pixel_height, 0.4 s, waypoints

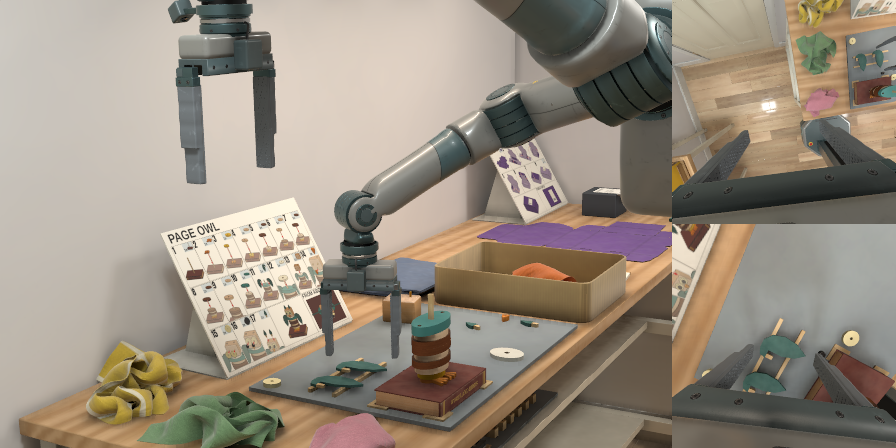R 31 623 1856, 1 100 0, 98 -1 -21, 111. L -137 197 1329, 0 100 0, 55 0 83, 128. Base. Camera 680, -1 20 98, 100 3 0

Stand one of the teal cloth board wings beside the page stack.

R361365025500500500500 L231165483500500500500 B500500500
